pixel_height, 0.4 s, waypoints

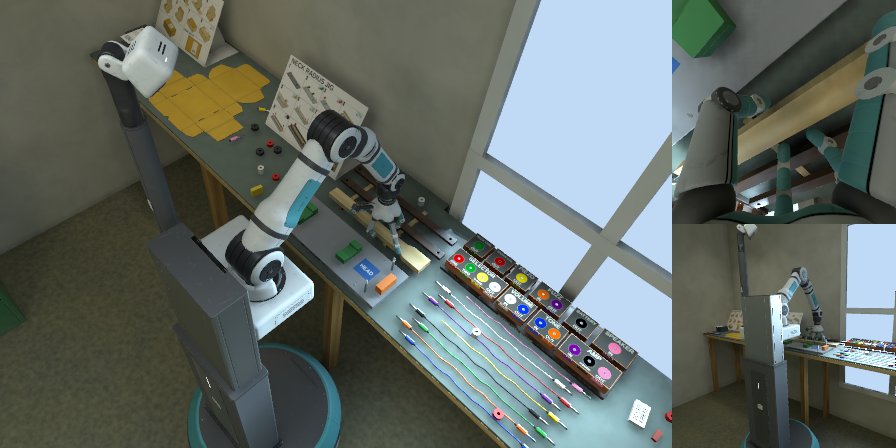R 205 1410 1107, 0 100 0, 74 0 68, 62, tips 0 -39 146, 113 -37 129, 23 31 147, -23 31 147, -109 -36 132. Base. Camera 1446, 3 78 62, 100 -3 0

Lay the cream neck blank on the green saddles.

R381228031500500500497t500503500i500500501m498497500r502497500l496499496 B500500500
